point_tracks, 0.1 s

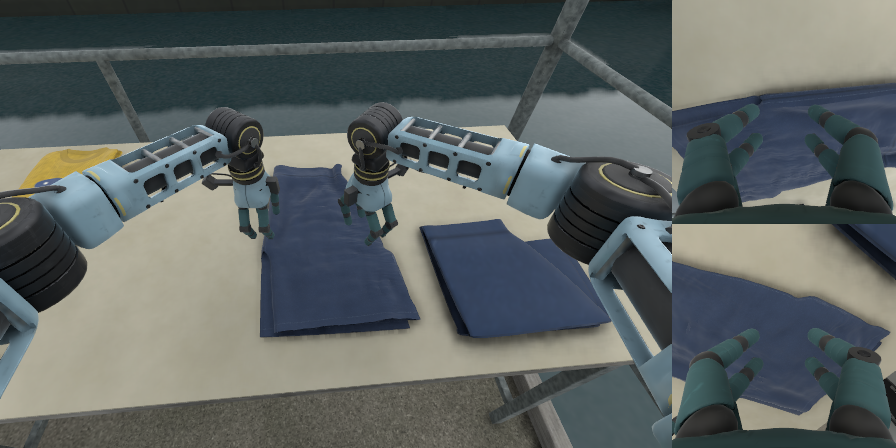R 60 3 652, 0 66 75, 59 61 -53, 50, tips 18 -33 131, 19 33 131, -19 32 131, -19 -32 131. L -152 -7 676, 4 62 78, 6 -78 62, 50, tips 18 33 131, 19 -33 131, -19 -33 132, -19 32 131. Base. Head -6 49. Camera 589, 0 -66 -75
0: (369.1, 180.1, 0.562)
1: (353.8, 214.4, 0.671)
2: (375.5, 235.2, 0.634)
3: (0.018, -0.033, 0.131)
4: (0.019, 0.033, 0.131)
5: (-0.019, 0.032, 0.131)
6: (-0.019, -0.032, 0.131)
10: (249.5, 178.7, 0.582)
11: (266.7, 207.5, 0.698)
12: (260.1, 233.1, 0.654)
13: (0.018, 0.033, 0.131)
14: (0.019, -0.033, 0.131)
15: (-0.019, -0.033, 0.132)
16: (-0.019, 0.032, 0.131)
base: (0.000, 0.000, 0.000)
head: (-0.100, 0.850)

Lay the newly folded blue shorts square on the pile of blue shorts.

0: (368.7, 180.8, 0.579)
1: (356.5, 213.1, 0.690)
2: (372.2, 235.9, 0.648)
3: (0.018, -0.034, 0.131)
5: (-0.019, 0.033, 0.131)
6: (-0.019, -0.033, 0.131)
10: (255.1, 182.4, 0.585)
11: (269.6, 211.3, 0.700)
12: (265.2, 236.7, 0.656)
14: (0.019, -0.034, 0.131)
16: (-0.019, 0.033, 0.131)
head: (-0.103, 0.850)
